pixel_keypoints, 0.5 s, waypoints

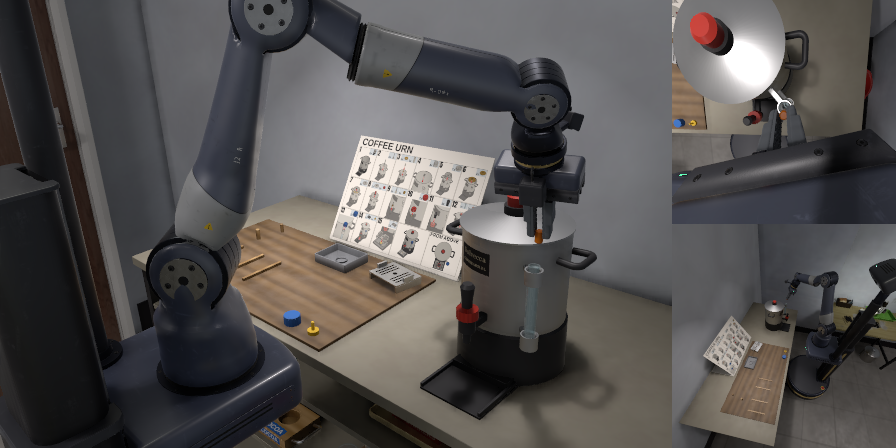R 298 6 887, 22 74 63, 86 15 -48, 11. Base. Camera 1460, -6 -92 -38

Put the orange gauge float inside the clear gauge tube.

R699405502691502500709506502 B500502500
